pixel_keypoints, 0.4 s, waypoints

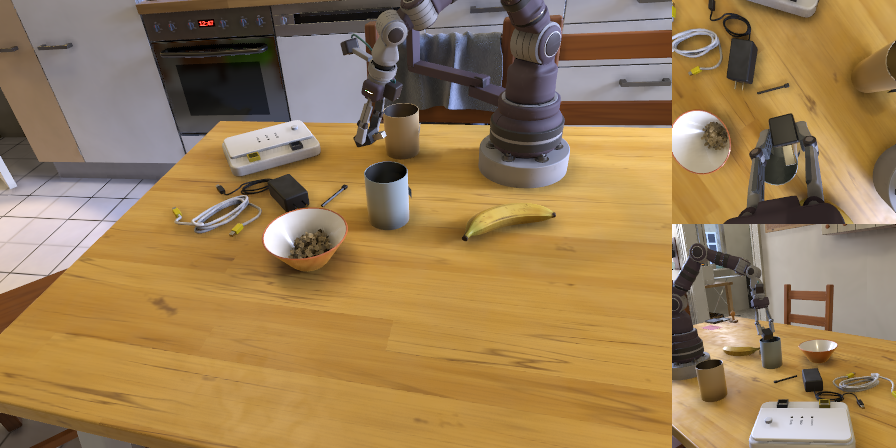R 57 -168 905, -14 68 72, 59 -53 61, 31. Camera 553, -11 -81 -58

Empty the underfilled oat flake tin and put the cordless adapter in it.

R541277466538386455550372449
